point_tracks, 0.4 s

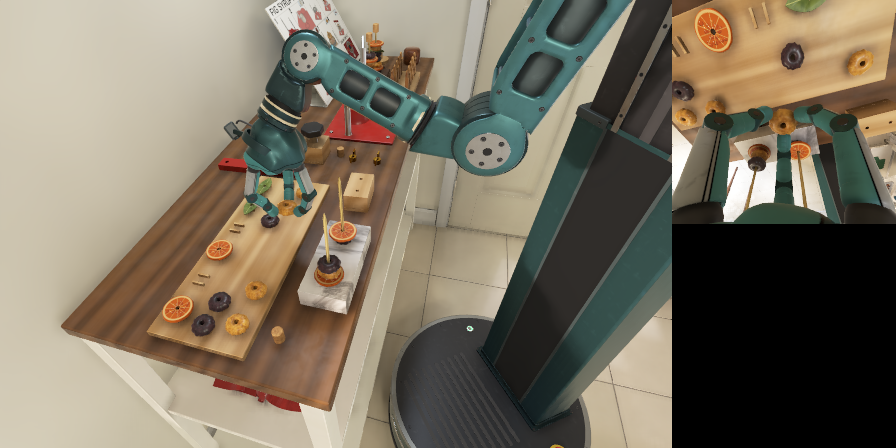R -86 -34 651, 6 72 69, 89 -35 30, 30, tips 0 -24 152, 19 11 152, -21 12 152. Base. Camera 1356, -7 -73 -69
0: (274.0, 143.2, 0.569)
1: (272.1, 208.2, 0.644)
2: (299.0, 198.4, 0.659)
3: (0.000, -0.024, 0.152)
4: (0.019, 0.011, 0.152)
5: (-0.021, 0.012, 0.152)
base: (0.000, 0.000, 0.000)

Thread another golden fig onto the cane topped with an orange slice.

0: (284.0, 94.3, 0.506)
1: (285.2, 170.7, 0.584)
2: (307.0, 164.9, 0.592)
3: (0.000, -0.019, 0.150)
4: (0.012, 0.007, 0.149)
5: (-0.014, 0.008, 0.149)
